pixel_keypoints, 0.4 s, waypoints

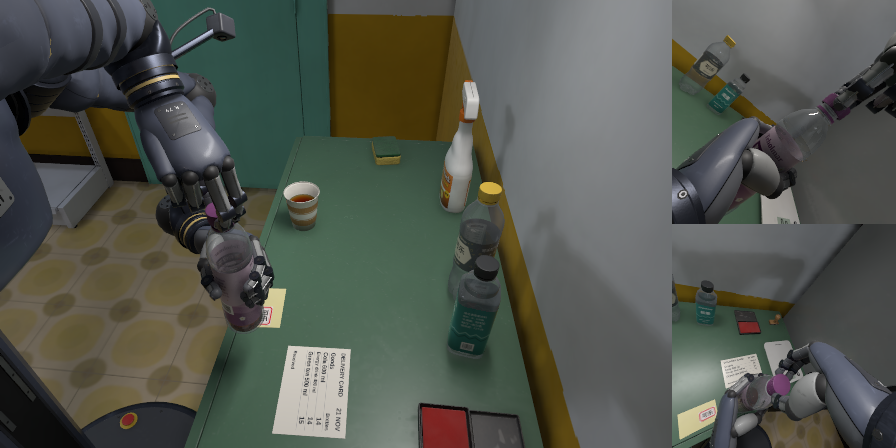R -140 -18 541, 2 73 68, 62 53 -58, 23, tips 14 27 124, 25 65 125, 6 65 125, -10 43 55, -22 42 51. L -137 86 594, 10 65 -75, -99 13 -2, 24, tips 16 -28 122, 21 -71 125, 4 -63 123, -12 -66 121, -27 -75 109. Camera 1506, -2 -76 -65

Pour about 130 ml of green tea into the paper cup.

R360345501386465497379488505t505530489i496485495m500489495r500500500l501499501 L401505499385599499407594499t503477494i500515498m500500500r500499500l500503500
